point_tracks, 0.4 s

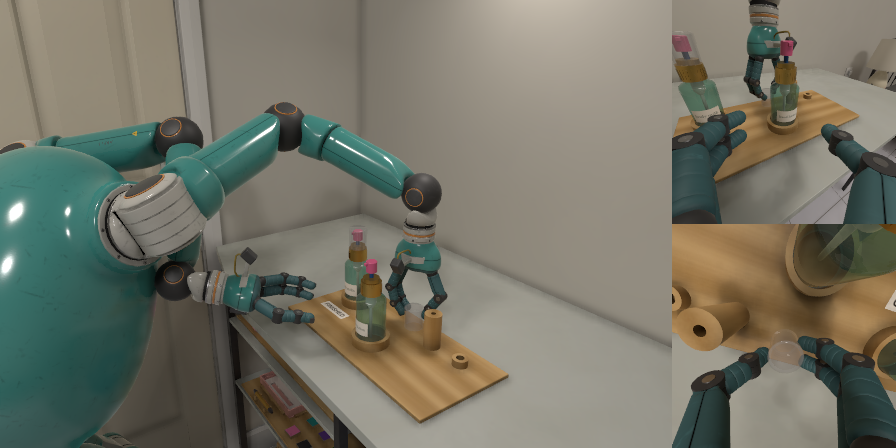R 154 166 975, 0 94 33, -80 -19 56, 29, tips 0 -23 145, 12 23 146, -12 23 146. L -54 143 908, 98 19 11, 4 34 -94, 83, tips 0 51 146, 12 -49 146, -12 -50 146. Camera 533, -1 -94 -33
0: (417.2, 251.0, 0.935)
1: (425.4, 311.7, 0.961)
2: (403.1, 304.4, 0.989)
3: (0.000, -0.023, 0.145)
4: (0.012, 0.023, 0.146)
5: (-0.012, 0.023, 0.146)
10: (239.3, 290.6, 0.895)
11: (304.7, 316.7, 0.860)
12: (305.6, 288.8, 0.957)
13: (0.000, 0.051, 0.146)
14: (0.012, -0.049, 0.146)
15: (-0.012, -0.050, 0.146)

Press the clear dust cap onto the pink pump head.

0: (417.0, 228.5, 0.918)
1: (421.8, 289.8, 0.949)
2: (405.9, 285.0, 0.968)
3: (0.000, -0.002, 0.137)
4: (0.012, 0.006, 0.141)
5: (-0.012, 0.007, 0.141)
10: (239.3, 290.6, 0.895)
11: (304.8, 316.7, 0.860)
12: (305.6, 288.7, 0.957)
14: (0.012, -0.050, 0.146)
